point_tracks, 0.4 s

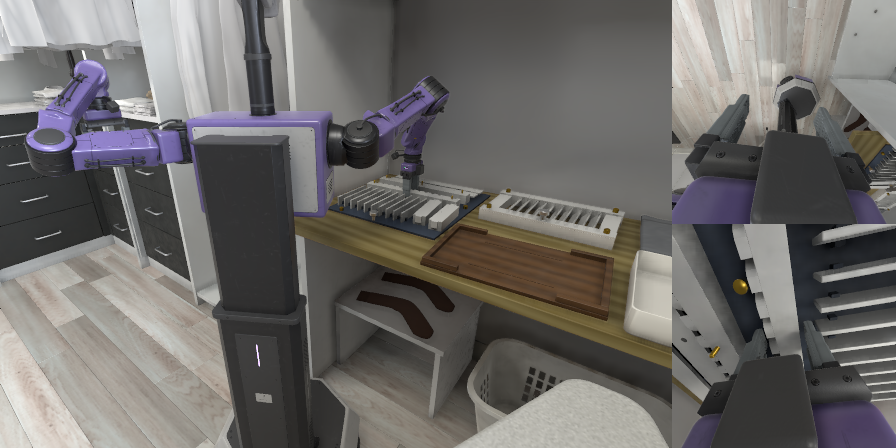R 299 -130 1494, 3 92 40, -63 32 -71, 55. L -698 -232 1155, 2 92 40, 74 -28 61, 94. Base. Camera 528, -2 -92 -40
0: (411.2, 161.2, 1.446)
1: (414.0, 188.2, 1.520)
2: (404.9, 193.1, 1.467)
10: (99.8, 108.3, 1.107)
11: (130.1, 145.6, 1.190)
12: (89.4, 151.5, 1.121)
base: (0.000, 0.000, 0.000)

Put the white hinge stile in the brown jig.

0: (411.1, 162.8, 1.449)
1: (413.9, 189.6, 1.523)
2: (404.8, 194.6, 1.470)
10: (99.6, 108.3, 1.107)
11: (130.0, 145.6, 1.190)
12: (89.3, 151.5, 1.121)
base: (0.000, 0.000, 0.001)
